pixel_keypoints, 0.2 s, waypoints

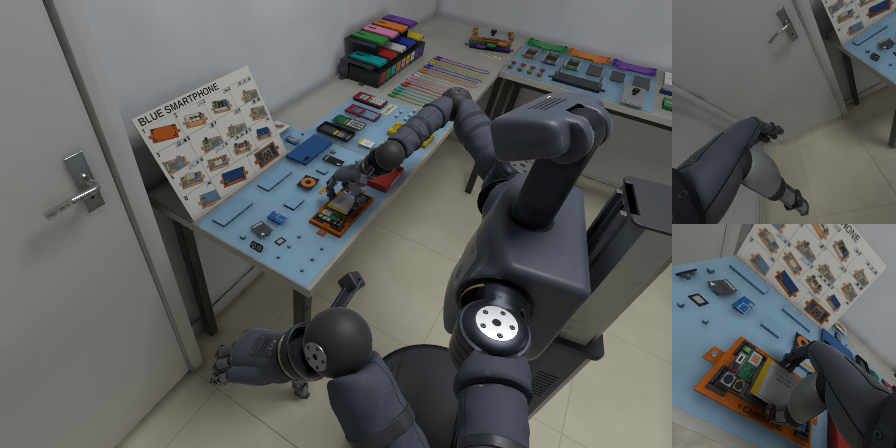R 22 -67 1165, -8 71 70, -84 -42 34, 58, tips 16 10 124, 23 83 126, 7 83 125, -10 42 56, -22 42 51. L -102 223 597, -6 72 69, 93 30 -23, 96, tips 15 12 123, 21 -106 124, 4 -106 125, -13 -107 122, -28 -104 102. Base. Camera 800, 7 -72 -69

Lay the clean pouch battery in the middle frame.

R511413499516471502497458497t500512499i500495500m500494499r500499501l500500500 L425660500 B500500500
